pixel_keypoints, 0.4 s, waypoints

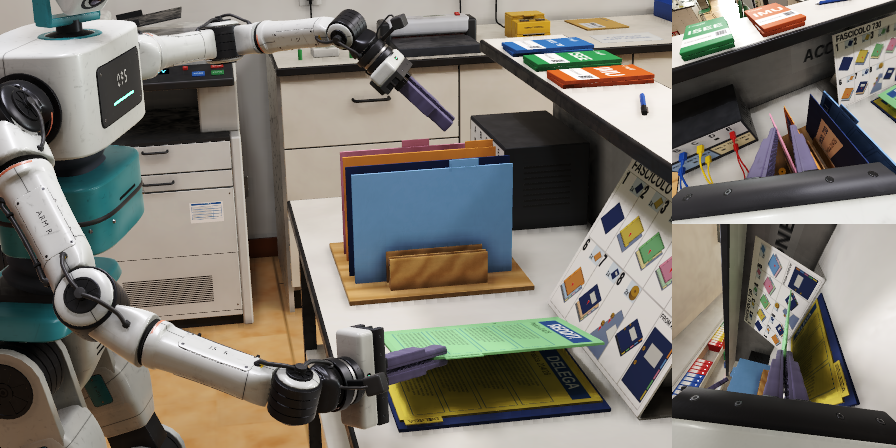R 141 186 1562, 75 -11 66, 6 99 10, 4. L 211 -199 2133, 74 67 8, -19 33 -93, 24. Base. Camera 786, -4 -94 -33

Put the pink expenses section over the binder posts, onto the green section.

R535729503596692502597711502 L576286494624349504620341504 B500500500
